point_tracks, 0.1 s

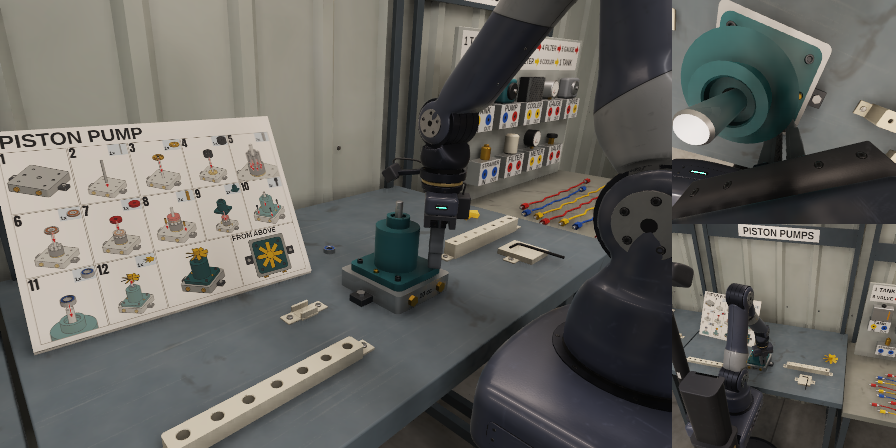R 164 58 714, -1 94 34, 20 -33 92, 8. Base. Camera 352, 1 -94 -34
0: (440.4, 188.0, 0.673)
1: (433.7, 261.3, 0.701)
2: (433.6, 254.4, 0.727)
base: (0.000, 0.000, 0.000)

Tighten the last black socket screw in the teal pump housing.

0: (439.4, 187.7, 0.672)
1: (430.2, 259.6, 0.705)
2: (435.1, 255.5, 0.721)
